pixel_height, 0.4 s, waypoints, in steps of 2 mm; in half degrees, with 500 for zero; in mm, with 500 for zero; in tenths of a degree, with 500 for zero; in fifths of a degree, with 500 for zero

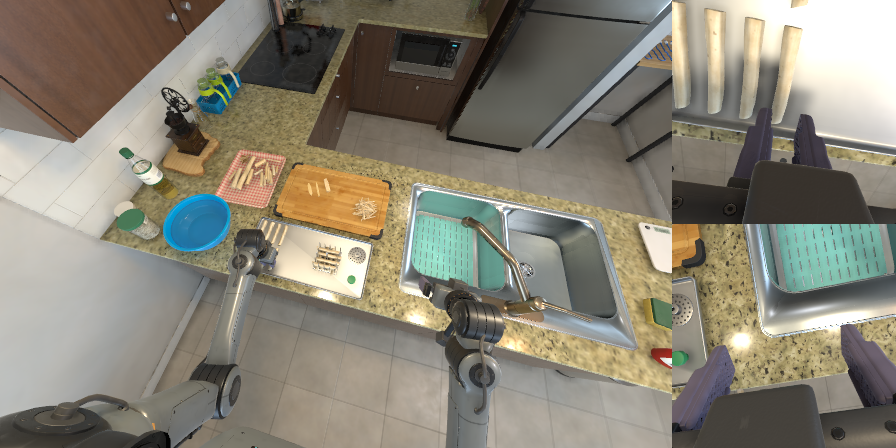R 293 653 137, 13 87 48, 97 0 -26, 94. L -253 846 269, 1 100 0, 97 -1 -25, 22. Base. Head 15 63. Camera 1814, 0 89 45, 100 0 0

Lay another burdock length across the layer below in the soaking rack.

R440286581 L270264465500501500500 B500500500
